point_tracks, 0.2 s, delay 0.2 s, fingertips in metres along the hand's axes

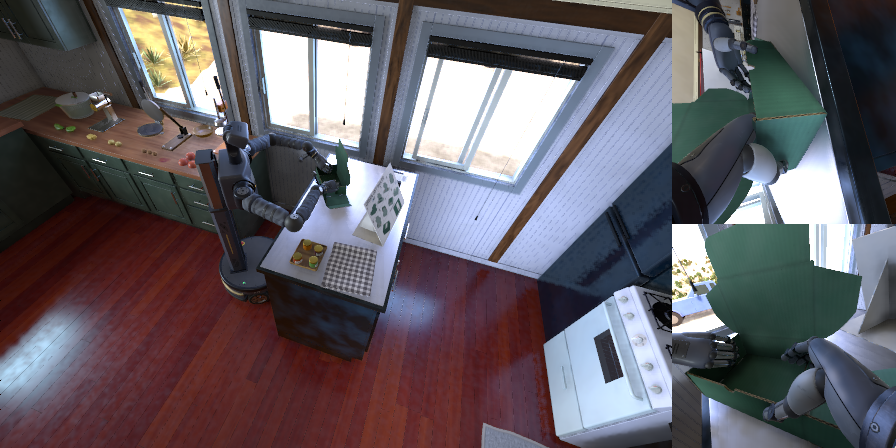R -50 -258 1952, -15 -10 98, 95 -30 11, 78, tips 15 -1 125, 21 91 127, 4 94 126, -10 98 121, -30 98 106. L -51 -376 2118, 65 36 67, -28 -70 65, 5, tips 5 -38 122, 21 -57 124, 4 -58 124, -13 -59 121, -27 -59 109. Base. Camera 1327, 4 -68 -73
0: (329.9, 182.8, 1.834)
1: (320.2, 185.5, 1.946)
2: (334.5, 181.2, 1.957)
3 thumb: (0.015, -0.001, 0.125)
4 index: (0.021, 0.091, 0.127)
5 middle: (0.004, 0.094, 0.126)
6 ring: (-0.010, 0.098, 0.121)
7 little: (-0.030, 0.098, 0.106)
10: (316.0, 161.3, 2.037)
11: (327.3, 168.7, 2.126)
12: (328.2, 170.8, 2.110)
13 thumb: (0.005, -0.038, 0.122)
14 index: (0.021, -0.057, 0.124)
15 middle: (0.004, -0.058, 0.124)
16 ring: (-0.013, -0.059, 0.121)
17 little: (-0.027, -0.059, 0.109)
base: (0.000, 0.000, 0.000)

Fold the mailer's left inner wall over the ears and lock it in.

0: (331.4, 183.2, 1.838)
1: (320.3, 186.1, 1.949)
2: (337.2, 181.3, 1.963)
3 thumb: (0.015, -0.019, 0.119)
4 index: (0.021, 0.112, 0.121)
5 middle: (0.004, 0.113, 0.122)
6 ring: (-0.013, 0.113, 0.118)
7 little: (-0.030, 0.110, 0.098)
10: (315.9, 162.4, 2.043)
11: (327.3, 170.0, 2.129)
12: (328.0, 171.6, 2.116)
13 thumb: (0.014, -0.056, 0.116)
14 index: (0.021, -0.053, 0.122)
15 middle: (0.004, -0.056, 0.123)
16 ring: (-0.013, -0.057, 0.120)
base: (0.000, 0.000, 0.001)
